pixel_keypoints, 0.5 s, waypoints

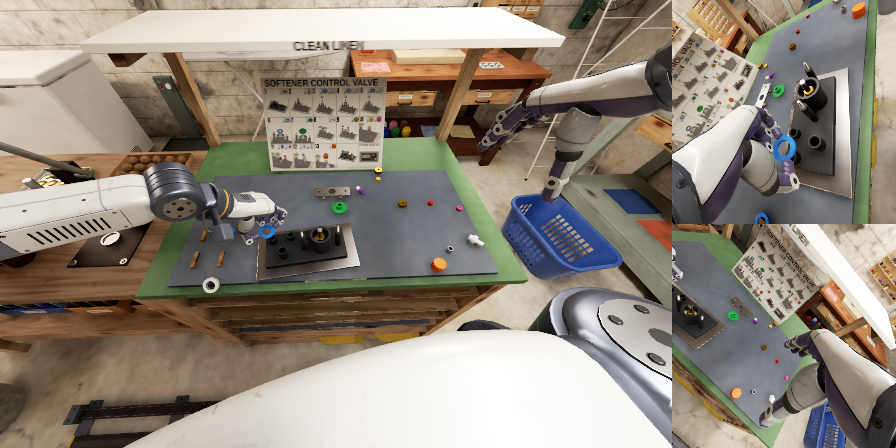R 256 -83 319, 0 61 79, -31 -76 58, 96, tips 15 -12 123, 21 106 124, 4 106 125, -13 107 122, -28 104 102. L -166 22 542, 0 61 79, -73 54 -42, 19, tips 17 -23 106, 17 -70 108, 6 -44 64, -10 -41 58, -21 -41 53. Base. Head -18 53. Camera 1398, 0 -61 -79

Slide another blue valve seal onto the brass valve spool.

R753266501712453501649379501 L475451507475509512483500500t500498499i501505499m500500501r499499499l500500499
